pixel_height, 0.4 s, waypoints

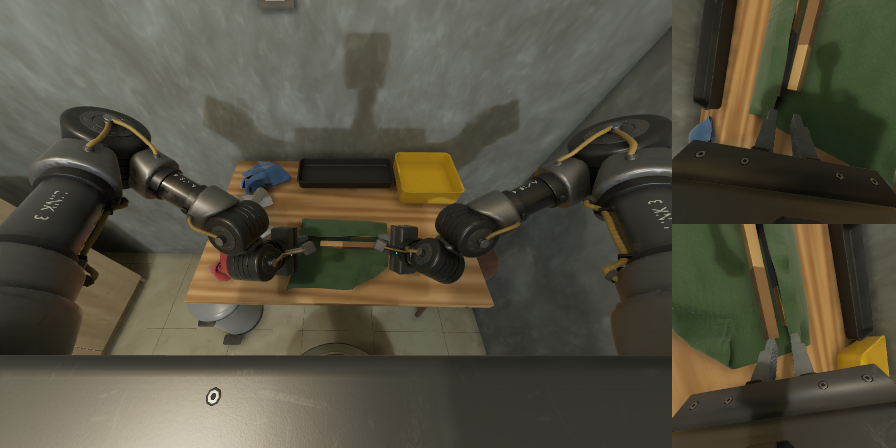R 132 553 325, -30 72 63, 1 -65 76, 20. L -92 555 320, 33 72 61, -1 65 -76, 20. Base. Head 0 55. Camera 600, 0 82 57, 100 0 0

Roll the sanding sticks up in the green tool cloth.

R386241079468504495500 L299242080469497506501 B500500500
